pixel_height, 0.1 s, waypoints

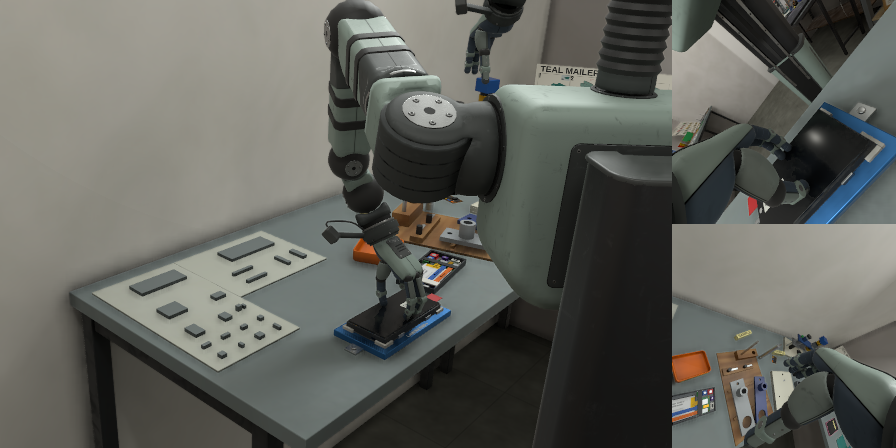R 266 215 1263, 0 100 0, -9 0 100, 81, tips 13 -10 103, 18 89 104, 3 90 105, -11 90 102. L 132 578 1046, 0 100 0, -75 0 66, 40, tips 13 -14 104, 20 -68 105, 5 -66 105, -8 -33 55. Base. Camera 618, 2 38 92, 100 -5 0

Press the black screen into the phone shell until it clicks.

R476072402 L393308032500500500504t499503500i500501500m500499500r500500500 B499500500
